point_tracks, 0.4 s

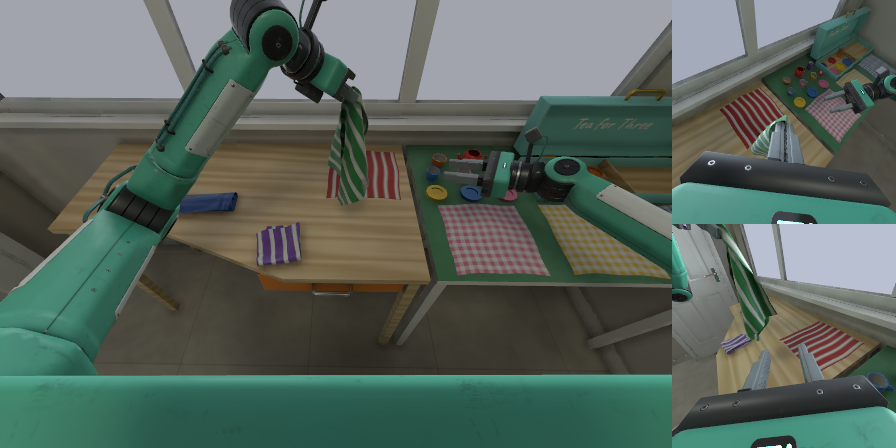R 280 -131 649, -85 -20 49, 47 -70 54, 41. L 27 -248 518, 57 3 82, 64 60 -47, 2. Base. Head 0 52. Camera 1395, 0 -61 -79
0: (508.7, 174.3, 0.590)
1: (447.8, 176.5, 0.632)
2: (453.8, 161.6, 0.665)
10: (308.4, 61.8, 0.420)
11: (352.8, 96.5, 0.513)
12: (345.3, 92.3, 0.524)
base: (0.000, 0.000, 0.000)
head: (-0.002, 0.907)

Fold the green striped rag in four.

0: (502.1, 172.6, 0.600)
1: (442.9, 177.3, 0.634)
2: (446.7, 162.0, 0.669)
10: (302.1, 62.5, 0.417)
11: (350.2, 98.3, 0.506)
12: (343.2, 93.8, 0.517)
